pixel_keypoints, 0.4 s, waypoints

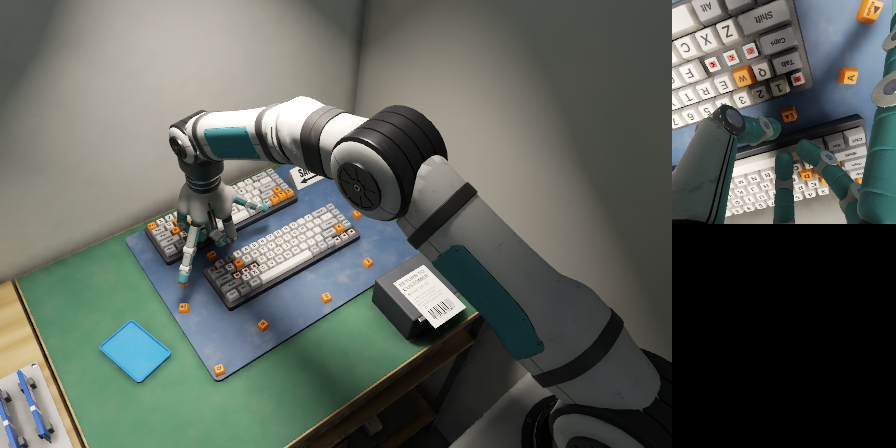R -242 24 1054, -8 65 76, -82 -48 33, 22, tips 0 -19 144, 111 -36 131, 11 16 144, -11 16 144, -111 -36 131. Base. Camera 895, 5 -65 -75

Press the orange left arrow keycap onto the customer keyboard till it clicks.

R370452501398530488373506508t500482504i501499499m509513502r490514502l497499497 B500500500
